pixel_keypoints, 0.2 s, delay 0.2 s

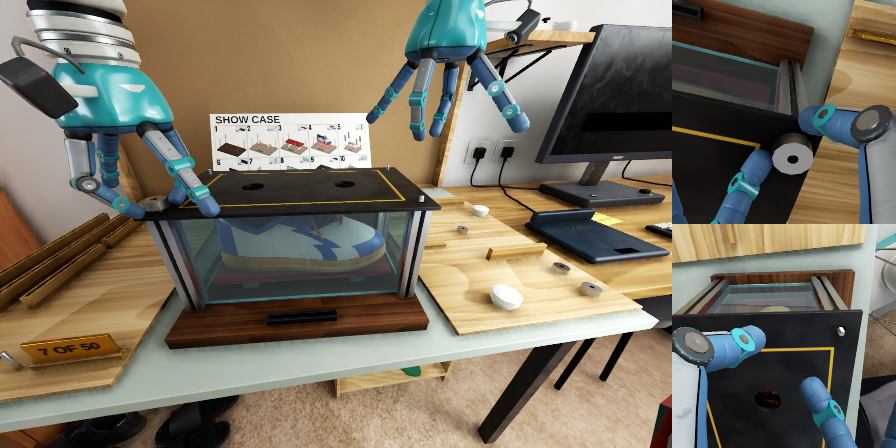R 124 -127 300, -1 87 49, -67 36 -65, 34, tips 0 -24 123, 96 0 109, 0 24 123, -93 0 112. L -204 -26 256, 0 88 48, -44 43 -79, 27, tips 0 21 123, 93 0 111, 0 -20 123, -93 0 111. Base. Head -32 29. Camera 296, 0 -88 -48

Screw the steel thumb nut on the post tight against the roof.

R613179502i499500500m500500500r497500497 L269278504294478495343453512t500502501i503500497m500496501r497500497 B500500500 E501500
